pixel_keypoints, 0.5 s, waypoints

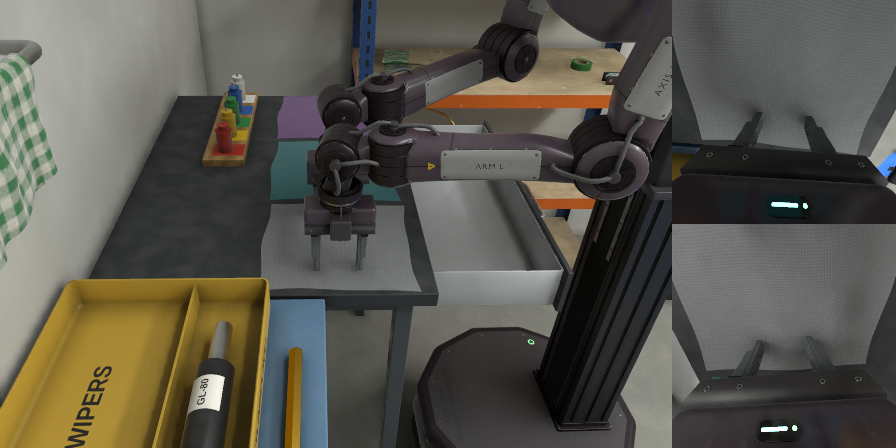R 3 -24 1070, -1 81 58, -100 1 -3, 60. L 4 63 948, -1 81 58, 100 -1 4, 60. Base. Camera 1422, 1 -81 -58

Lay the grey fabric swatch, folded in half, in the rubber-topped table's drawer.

R500399503 L501470502524557502477558503 B500500500
